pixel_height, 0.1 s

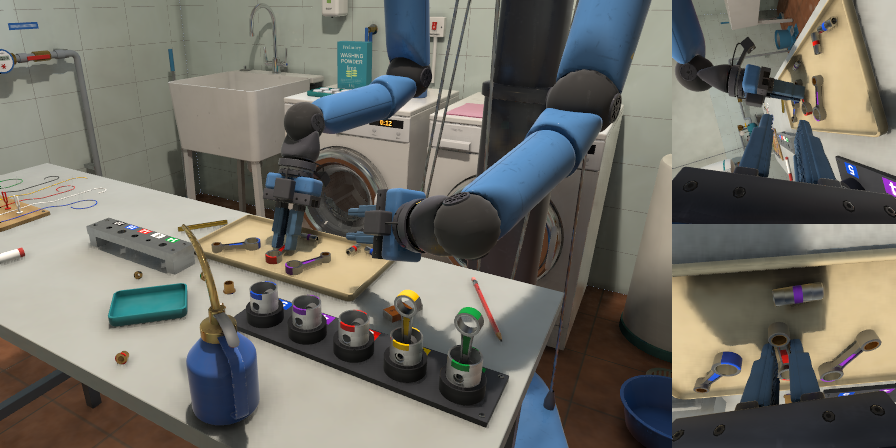R -96 420 885, -17 91 -38, 92 0 -40, 16. L 33 321 740, -52 33 78, -9 90 -43, 26. Base. Camera 441, 0 40 92, 100 0 0

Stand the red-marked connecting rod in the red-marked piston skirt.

R284242021500500500484 L358224120
